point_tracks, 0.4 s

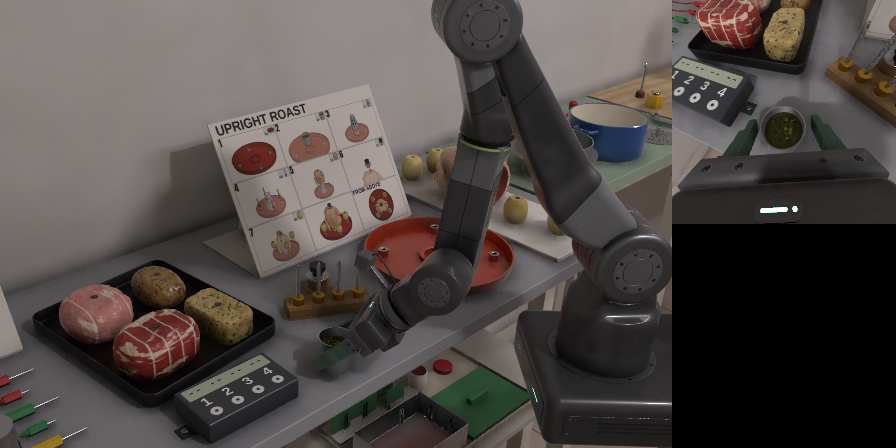R -5 191 1243, -69 49 53, 36 -41 84, 76. Camera 763, 2 -89 -45
0: (387.3, 312.5, 1.179)
1: (320.1, 362.1, 1.203)
2: (342.4, 329.1, 1.283)

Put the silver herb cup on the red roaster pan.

0: (387.9, 311.6, 1.179)
1: (324.5, 355.6, 1.216)
2: (339.5, 333.3, 1.270)
